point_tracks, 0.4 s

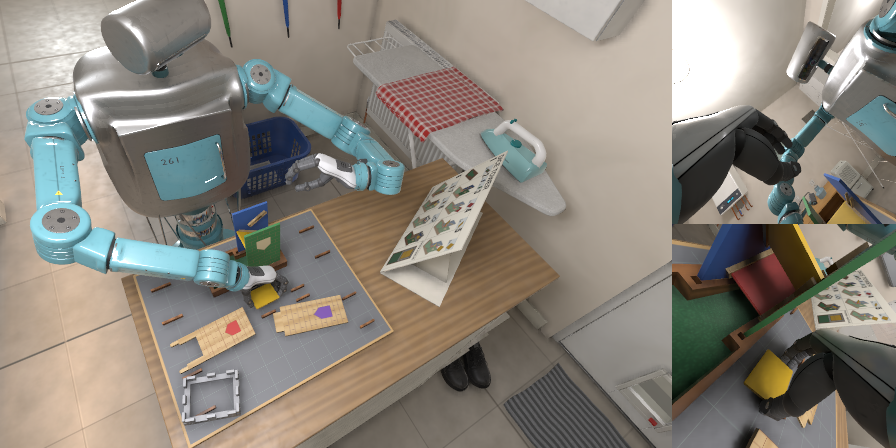R -187 190 991, 0 74 68, 82 -39 42, 62, tips 16 8 125, 21 85 126, 4 85 126. L -95 -98 888, -87 40 28, 46 50 73, 24, tips 15 -28 124, 21 -66 125, 4 -67 125. Base. Camera 1814, 12 -60 -79
0: (257.4, 265.0, 0.910)
1: (249.6, 302.6, 0.974)
2: (277.7, 288.0, 1.009)
3: (0.016, 0.008, 0.125)
4: (0.021, 0.085, 0.126)
5: (0.004, 0.085, 0.126)
10: (339.4, 158.5, 0.854)
11: (299.7, 186.7, 0.904)
12: (289.6, 175.9, 0.872)
13: (0.015, -0.028, 0.124)
14: (0.021, -0.066, 0.125)
15: (0.004, -0.067, 0.125)
base: (0.000, 0.000, 0.000)

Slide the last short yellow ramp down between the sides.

0: (253.5, 258.7, 0.883)
1: (249.6, 296.5, 0.951)
2: (273.0, 283.5, 0.980)
3: (0.016, 0.017, 0.124)
4: (0.021, 0.078, 0.125)
5: (0.004, 0.081, 0.125)
10: (339.4, 158.5, 0.854)
11: (299.7, 186.6, 0.904)
12: (289.6, 175.9, 0.872)
13: (0.015, -0.027, 0.124)
15: (0.004, -0.066, 0.125)
